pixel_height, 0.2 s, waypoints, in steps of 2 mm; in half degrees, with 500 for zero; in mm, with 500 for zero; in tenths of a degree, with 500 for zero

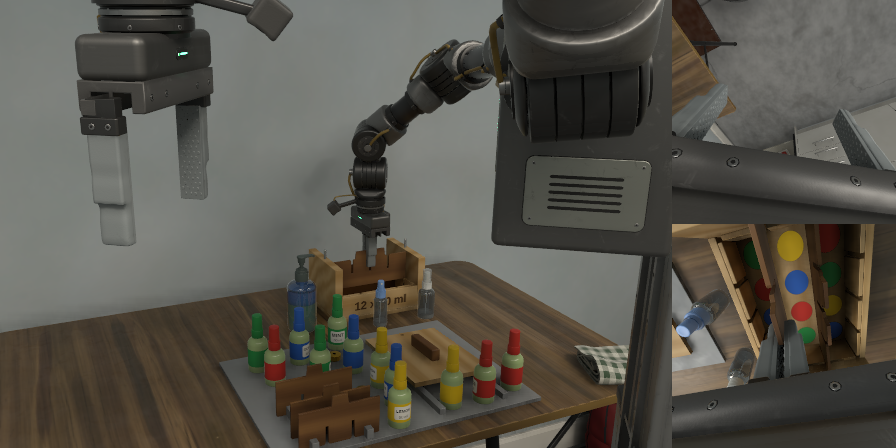R 79 575 1585, 1 100 0, -41 1 91, 4. L -128 141 512, 0 100 0, -23 0 -97, 110. Base. Camera 1441, 0 29 96, 100 0 0

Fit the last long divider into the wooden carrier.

R368265426500500500496 L159202650 B500500500
